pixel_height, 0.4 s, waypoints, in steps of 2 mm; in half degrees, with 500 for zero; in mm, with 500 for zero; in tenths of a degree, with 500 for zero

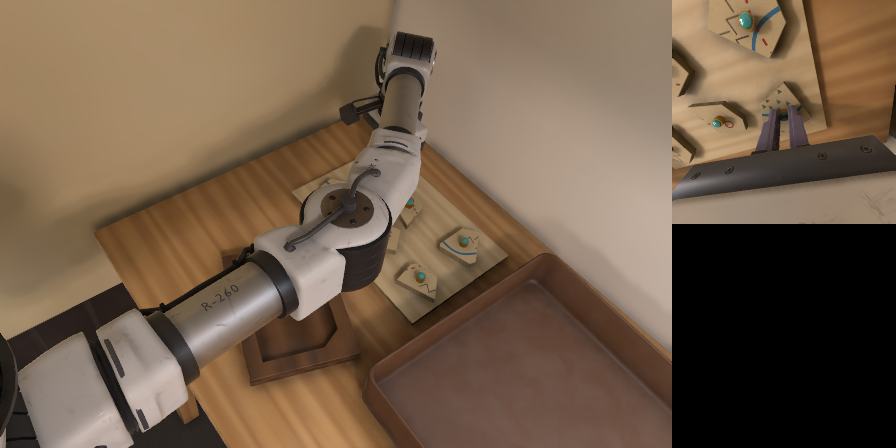R 156 696 700, 0 100 1, -53 -1 85, 13. Base. Camera 1530, 8 78 62, 99 -10 0

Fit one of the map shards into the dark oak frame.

R385153432499521501487
